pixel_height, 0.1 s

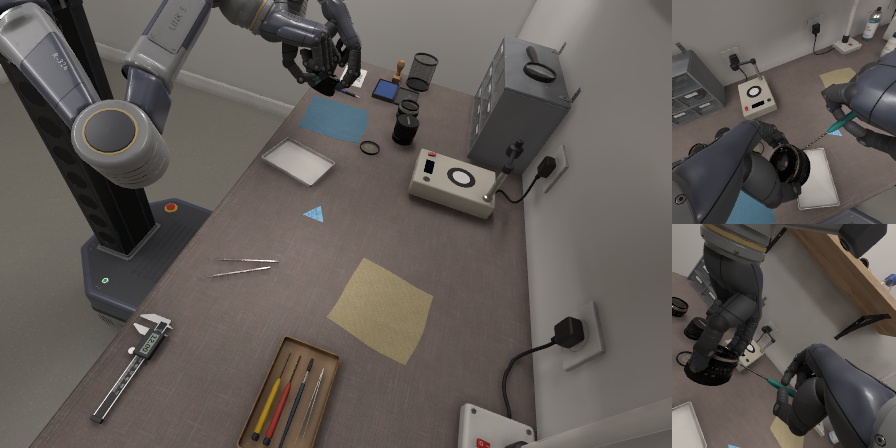R 26 340 634, 43 89 -15, 90 -43 3, 0, tips 18 35 107, 19 54 108, 7 45 64, -10 43 57, -22 42 52. L 38 376 736, -33 91 -27, -92 -25 30, 55, tips 15 -13 124, 24 -83 125, 6 -84 125, -10 -43 55, -22 -42 51. Camera 596, 12 75 65, 99 -16 0

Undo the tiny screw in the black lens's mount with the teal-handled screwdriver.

R320081256t501505498i501495497m500500500r500500500l500500500 L325074220500500500485t503458487i498521497m500521494r500500500l500500500
